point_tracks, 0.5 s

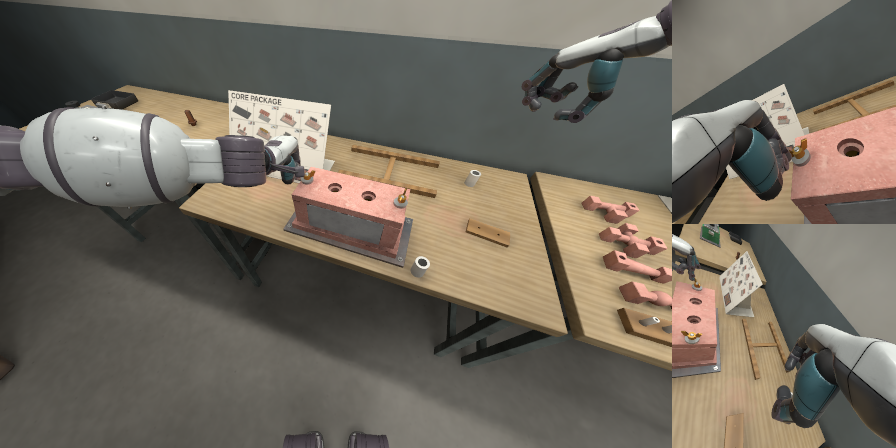R 457 -239 490, 1 63 78, -50 -67 55, 16, tips 24 32 133, 26 84 135, 9 54 93. L -115 -147 651, 13 34 93, -6 94 -34, 0, tips 30 -54 100, 26 -59 153, 8 -55 93. Base. Head 0 51. Camera 615, 0 -63 -78
0: (593.2, 45.6, 0.396)
1: (552.7, 117.3, 0.480)
2: (536.0, 110.6, 0.500)
3: (0.024, 0.032, 0.133)
4: (0.026, 0.084, 0.135)
5: (0.009, 0.054, 0.093)
10: (281.1, 145.1, 0.539)
11: (295.1, 175.6, 0.647)
12: (295.9, 169.6, 0.654)
13: (0.030, -0.054, 0.100)
14: (0.026, -0.059, 0.153)
15: (0.008, -0.055, 0.093)
base: (0.000, 0.000, 0.000)
head: (0.000, 0.891)

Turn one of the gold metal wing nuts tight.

0: (592.4, 46.0, 0.398)
1: (552.3, 117.5, 0.481)
2: (535.7, 110.8, 0.501)
5: (0.009, 0.054, 0.092)
10: (298.0, 139.2, 0.557)
11: (308.9, 169.8, 0.665)
12: (309.6, 164.1, 0.672)
14: (0.026, -0.058, 0.153)
